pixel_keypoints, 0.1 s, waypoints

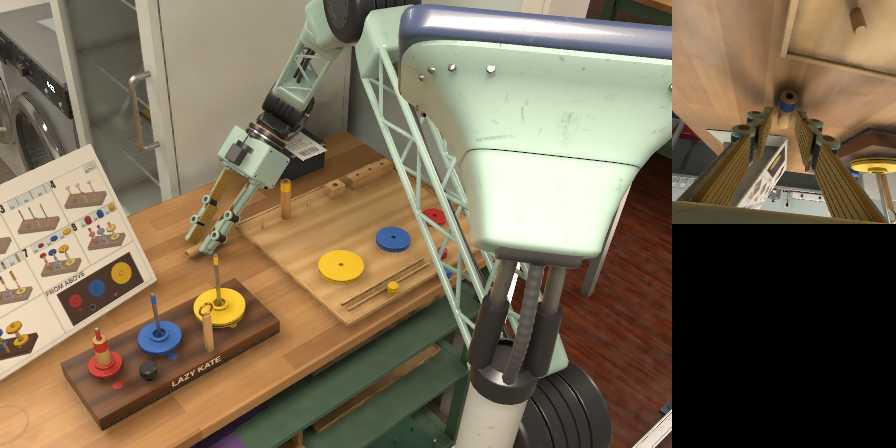R -282 29 1534, -53 85 3, 70 46 -55, 37. Base. Camera 1012, 4 -79 -62

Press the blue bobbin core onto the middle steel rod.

R396451499359511500375531500 B500501500
